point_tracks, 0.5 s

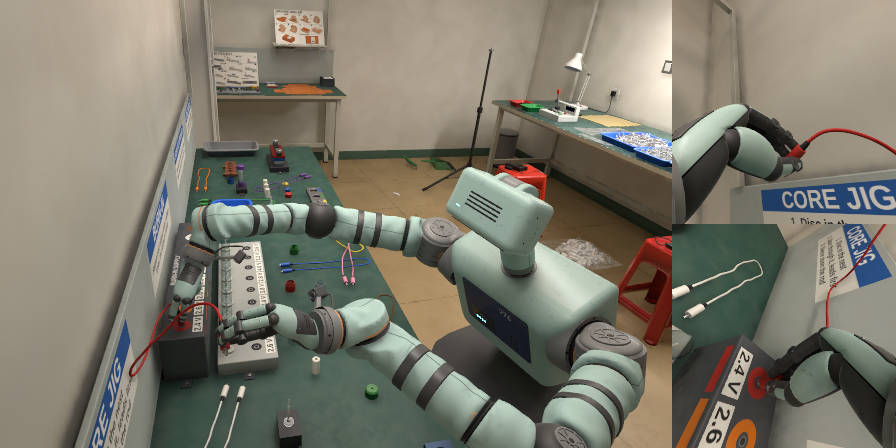R -319 189 936, -36 82 46, -14 44 -89, 3, tips 14 29 104, 20 43 105, 5 47 105. L -140 146 591, -95 30 -5, 12 52 85, 7, tips 12 -29 105, 20 -48 105, 5 -48 106. Base. Camera 747, 5 -89 -45
0: (192.2, 269.9, 0.882)
1: (182.2, 311.3, 0.947)
2: (177.3, 318.2, 0.926)
3: (0.014, 0.029, 0.104)
4: (0.020, 0.043, 0.105)
5: (0.005, 0.047, 0.105)
10: (315.6, 307.1, 0.597)
11: (230.6, 338.7, 0.602)
12: (224.0, 332.3, 0.580)
13: (0.012, -0.029, 0.105)
14: (0.020, -0.048, 0.105)
15: (0.005, -0.048, 0.106)
base: (0.000, 0.000, 0.000)

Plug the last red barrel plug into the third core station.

0: (196.8, 267.8, 0.902)
1: (182.5, 313.0, 0.952)
2: (178.1, 317.9, 0.933)
3: (0.017, 0.045, 0.098)
4: (0.018, 0.035, 0.102)
5: (0.005, 0.038, 0.101)
10: (314.7, 306.4, 0.598)
11: (229.1, 337.2, 0.601)
12: (224.1, 332.4, 0.584)
13: (0.014, -0.045, 0.098)
14: (0.018, -0.040, 0.102)
15: (0.005, -0.039, 0.101)
